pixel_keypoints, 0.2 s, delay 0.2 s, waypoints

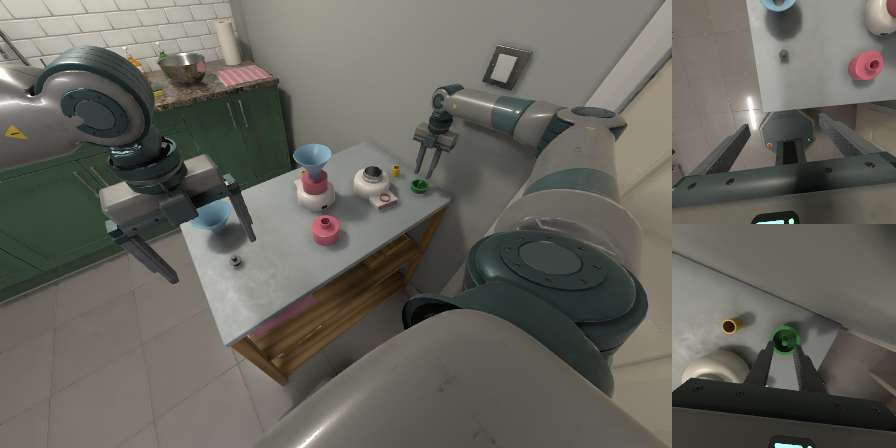R 326 -192 876, 0 66 75, 76 49 -43, 36. L -218 51 416, 0 66 75, 79 -47 41, 128. Base. Camera 617, 0 -66 -76

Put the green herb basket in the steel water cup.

R594381507578419507591428507 L342469498415512499331576499 B500500500
